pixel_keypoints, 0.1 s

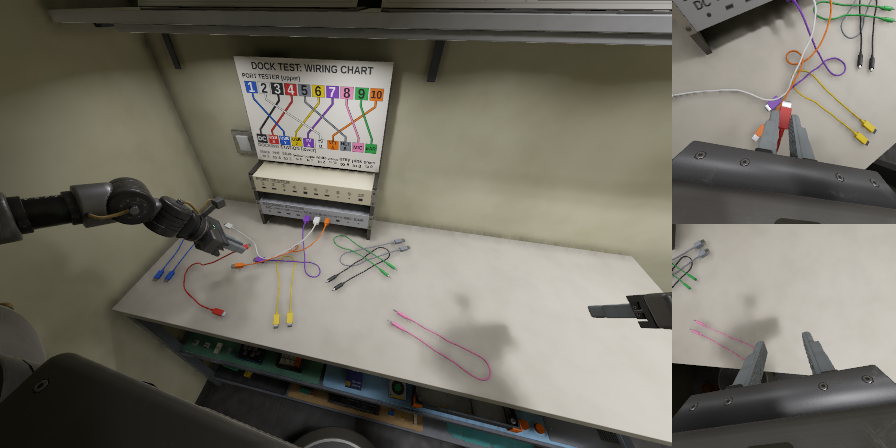R 504 157 433, -2 36 93, 100 -4 4, 50. L -288 68 711, 45 40 79, 56 56 -61, 15. Base. Camera 655, 0 -73 -69

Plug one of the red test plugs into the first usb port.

R865624500 L386495531417515552413510534 B500500500
